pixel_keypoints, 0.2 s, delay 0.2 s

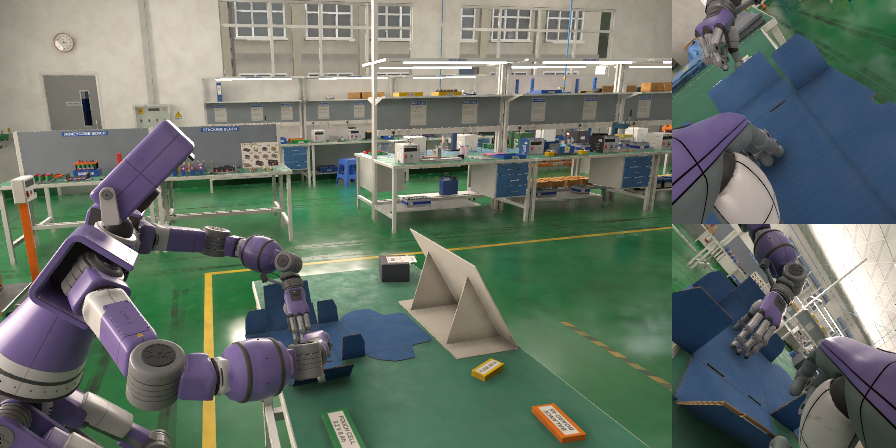R -36 346 1208, 27 69 68, -10 -68 73, 27, tips 16 19 106, 16 78 108, 6 43 74, -10 40 66. L -123 334 1465, 5 97 22, -29 -20 94, 96, tips 16 9 122, 21 -106 124, 4 -104 126, -12 -107 121. Base. Camera 691, -2 -97 -24

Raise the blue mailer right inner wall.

R463626536478674539476647540t501498500i500500499m500500500r500500500 L457616502453659504463684505t503499500i500500501m498496501r500501500 B500500500
